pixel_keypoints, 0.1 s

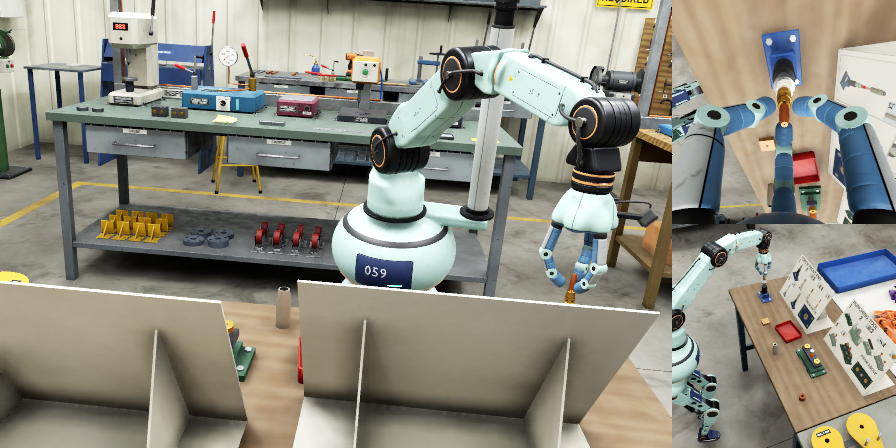R 377 89 974, -6 95 31, -67 19 -72, 20, tips 0 -18 146, 15 9 146, -15 9 146. Base. Camera 561, 6 -95 -32

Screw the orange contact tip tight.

R748475500733574507735590494i501500500m500500500
